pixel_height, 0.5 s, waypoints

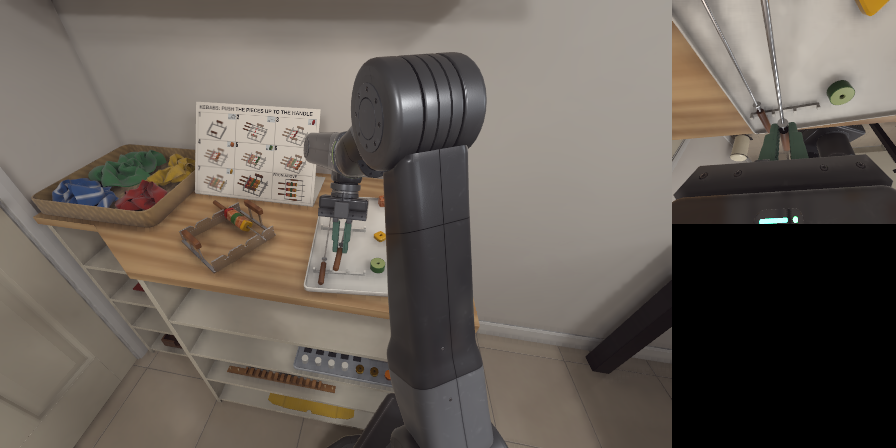R 11 480 502, -8 88 -47, 98 -1 -18, 13. Base. Head 40 39. Camera 673, 0 63 78, 100 0 0

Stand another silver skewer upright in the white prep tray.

R343231208519584488487 B500500500 E500500
